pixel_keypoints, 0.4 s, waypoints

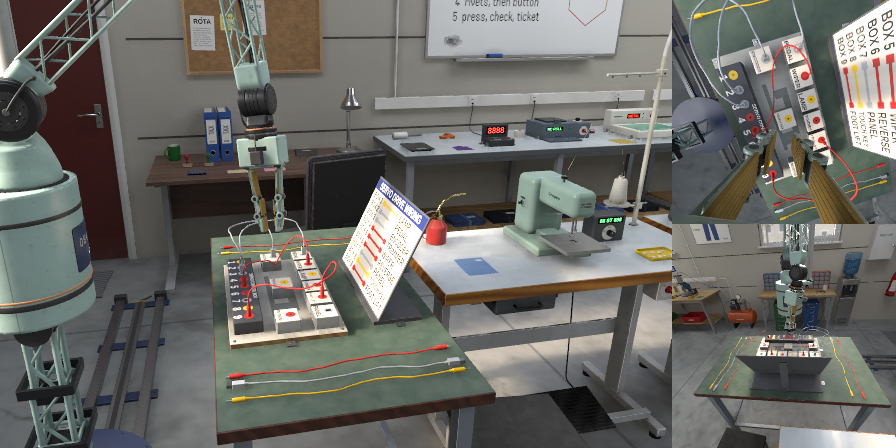R -183 -4 1580, 9 98 19, 97 -4 -25, 31. Base. Camera 1556, 0 -94 -34

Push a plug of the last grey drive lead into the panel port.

R465448430468509451484509441 B500500500
